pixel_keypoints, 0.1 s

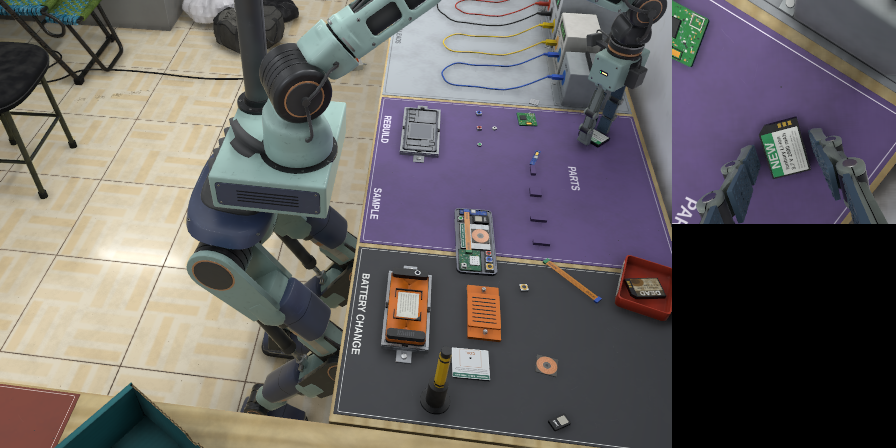R 549 -201 1357, -1 71 71, 79 -43 44, 54. Base. Camera 856, 0 -70 -72

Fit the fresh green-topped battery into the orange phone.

R774283500750363504764350496 B500500500
